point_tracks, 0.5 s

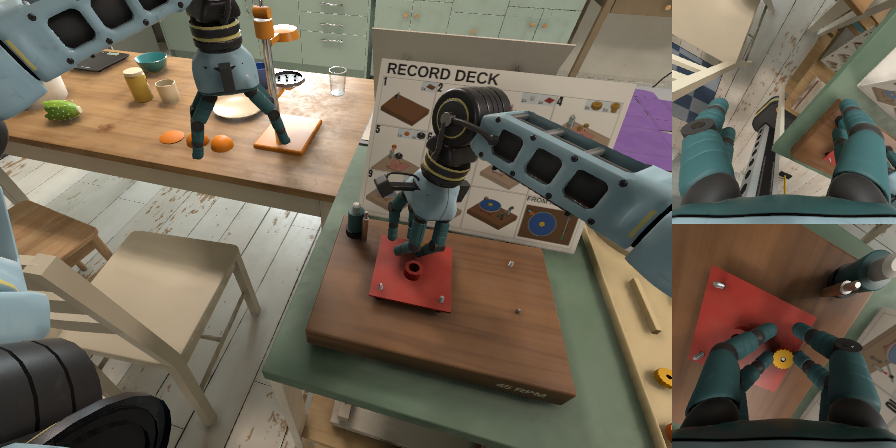R 117 28 543, -20 71 67, -21 -70 68, 15, tips 19 -15 131, 19 16 131, -19 17 131, -19 -19 131. L -150 -136 519, -1 70 72, 95 -22 23, 112, tips 19 66 131, 19 -66 131, -19 -66 131, -19 66 131. Base. Camera 493, 0 -70 -72
0: (435.4, 182.2, 0.462)
1: (409.7, 248.1, 0.531)
2: (402.2, 232.6, 0.555)
3: (0.019, -0.015, 0.131)
4: (0.019, 0.016, 0.131)
5: (-0.019, 0.017, 0.131)
6: (-0.019, -0.019, 0.131)
10: (221.0, 55.6, 0.433)
11: (280.6, 129.9, 0.534)
12: (195.7, 143.6, 0.505)
13: (0.019, 0.066, 0.131)
14: (0.019, -0.066, 0.131)
15: (-0.019, -0.066, 0.131)
16: (-0.019, 0.066, 0.131)
base: (0.000, 0.000, 0.000)

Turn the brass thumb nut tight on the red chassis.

0: (435.9, 184.3, 0.459)
1: (404.3, 240.7, 0.542)
2: (406.6, 232.0, 0.556)
3: (0.019, -0.009, 0.128)
4: (0.019, 0.007, 0.127)
5: (-0.019, 0.005, 0.126)
6: (-0.019, -0.005, 0.126)
10: (221.1, 55.6, 0.433)
11: (280.7, 129.9, 0.534)
12: (195.7, 143.6, 0.504)
